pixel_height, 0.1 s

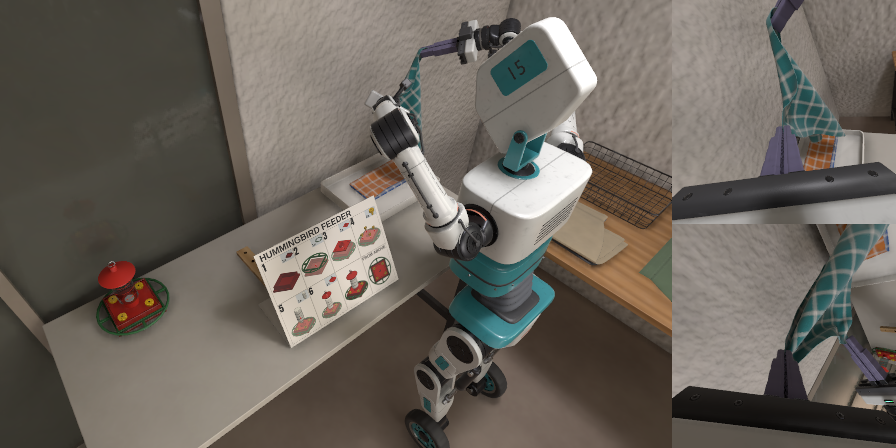R 286 561 1394, -86 36 36, -21 41 -89, 2. L 170 694 1286, 13 44 89, 87 38 -32, 2. Base. Camera 1120, 0 69 72, 100 0 0

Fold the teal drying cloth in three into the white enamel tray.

R424053550505495495498 L386103432495500509498 B500500500
